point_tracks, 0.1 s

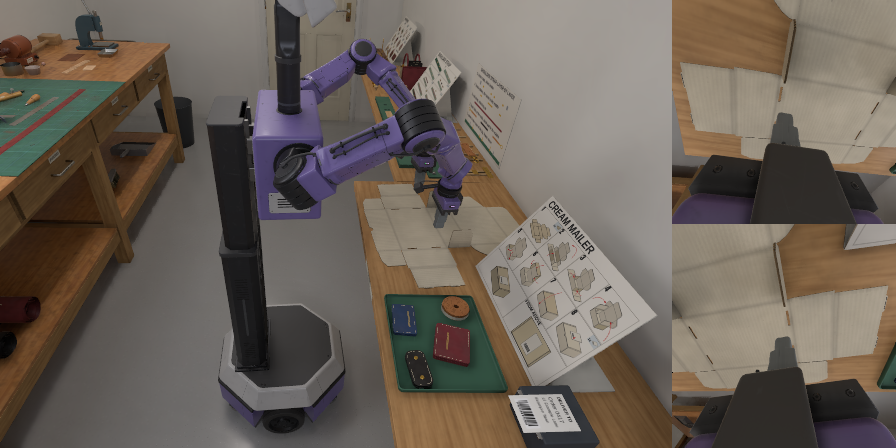R 321 -1 1270, -5 75 66, 13 66 -74, 0. L 293 -133 1445, -3 85 52, 13 52 -84, 0. Base. Camera 841, 5 -80 -60
0: (446.6, 191.9, 1.191)
1: (436.8, 220.5, 1.278)
2: (438.9, 224.7, 1.263)
10: (422.2, 153.8, 1.382)
11: (418.4, 186.8, 1.437)
12: (416.7, 184.3, 1.453)
base: (0.000, 0.000, 0.000)

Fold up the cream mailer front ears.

0: (431.4, 202.3, 1.164)
1: (422.5, 232.1, 1.247)
2: (424.5, 236.3, 1.232)
10: (403.4, 152.9, 1.409)
11: (399.7, 184.8, 1.468)
12: (398.3, 182.1, 1.484)
base: (0.000, 0.000, -0.001)
